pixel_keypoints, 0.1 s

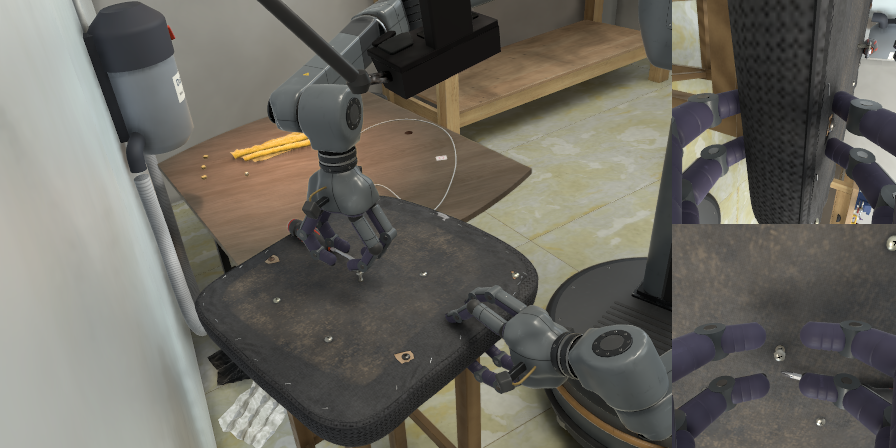R 22 65 1045, 10 87 47, -84 -18 52, 23, tips 22 -21 156, 22 21 156, -22 21 156, -22 -21 156. L 219 177 979, -49 2 87, -38 -90 -19, 63, tips 22 45 175, 22 -37 175, -22 -36 175, -22 45 175. Camera 873, -14 -83 -54

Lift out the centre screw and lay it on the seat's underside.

R509468498528566497503559496t500500500i500501500m500500500r500499500 L693682500629637503644693499t500468491i501542485m501543483r501451485
